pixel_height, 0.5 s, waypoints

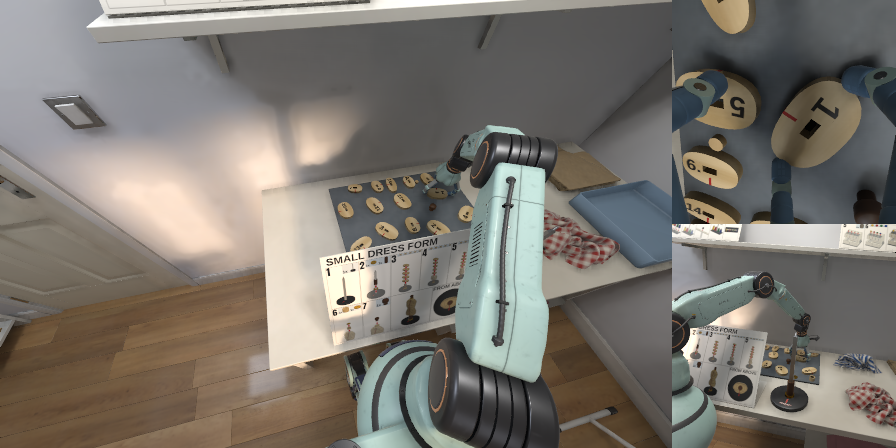R 430 692 668, 3 96 28, -9 28 -96, 93, tips 0 -53 147, 49 25 147, -49 25 147. Base. Camera 725, 0 82 57, 100 0 0

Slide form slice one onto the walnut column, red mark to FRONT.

R439183058500488499485t500500500i491498500m509498500 B500500500
